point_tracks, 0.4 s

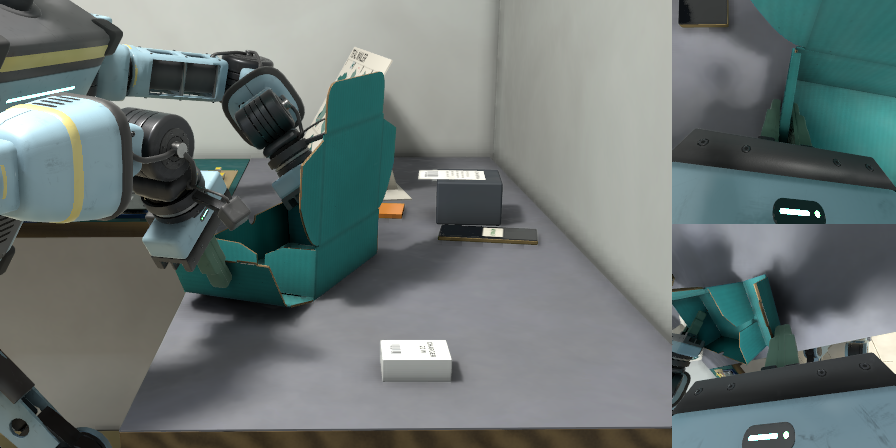R -139 61 1037, 26 69 68, -33 72 -61, 0. L 10 12 1340, 57 82 4, -41 33 -85, 12. Base. Camera 383, 0 -97 -26
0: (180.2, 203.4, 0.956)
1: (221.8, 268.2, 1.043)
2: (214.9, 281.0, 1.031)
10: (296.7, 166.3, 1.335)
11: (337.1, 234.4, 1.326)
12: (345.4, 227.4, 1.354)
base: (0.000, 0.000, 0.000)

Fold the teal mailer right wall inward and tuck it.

0: (182.1, 174.4, 0.985)
1: (247.0, 223.4, 1.074)
2: (229.6, 259.8, 1.042)
10: (294.8, 175.2, 1.327)
11: (338.0, 241.8, 1.330)
12: (344.6, 234.6, 1.352)
